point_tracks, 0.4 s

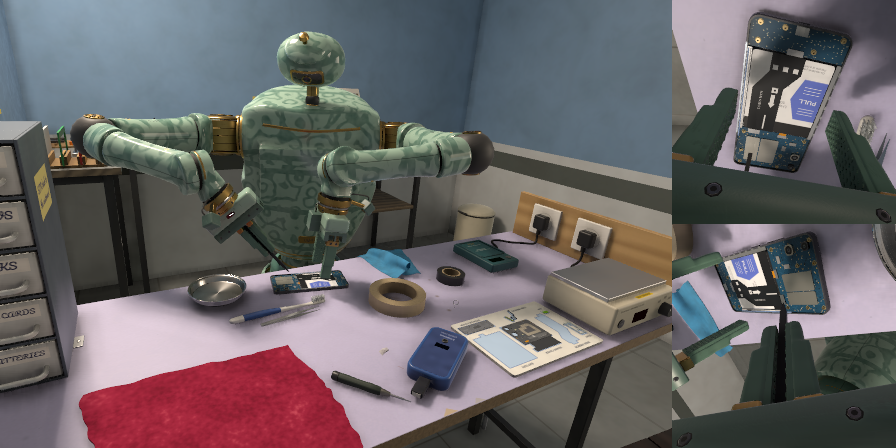R -145 50 845, 59 71 38, -78 62 6, 5. L -31 86 866, -20 94 29, 26 33 -91, 68. Base. Camera 419, 5 -94 -34
0: (225.5, 205.3, 0.800)
1: (270.2, 243.4, 0.845)
2: (260.9, 250.8, 0.846)
10: (331.3, 209.9, 0.831)
11: (325.3, 272.3, 0.826)
12: (316.0, 254.8, 0.906)
base: (0.000, 0.000, 0.000)

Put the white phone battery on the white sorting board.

0: (225.4, 205.4, 0.799)
1: (269.2, 244.2, 0.845)
2: (261.8, 250.2, 0.846)
10: (328.0, 220.2, 0.836)
11: (322.0, 282.3, 0.830)
12: (313.1, 263.9, 0.910)
